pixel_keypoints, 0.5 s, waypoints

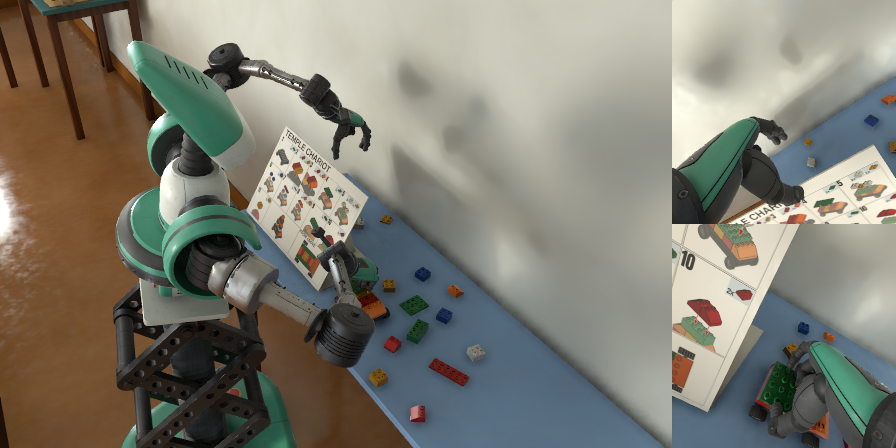R 50 163 1756, -14 67 73, 84 -31 45, 37, tips 16 11 111, 16 80 110, 6 45 62, -10 43 56, -22 42 51. L 37 -196 1760, -3 78 63, -82 33 -46, 73, tips 15 -3 124, 24 -91 125, 7 -91 125, -10 -41 66, -22 -40 59. Base. Camera 1285, 3 -78 -63

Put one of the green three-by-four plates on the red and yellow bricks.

R525552503511599504523591500t499507500i500495501m500500502r500500501l501499501 L516329501501395502526382500t500500500i500500500m500500500r500500500l500500499 B500500500
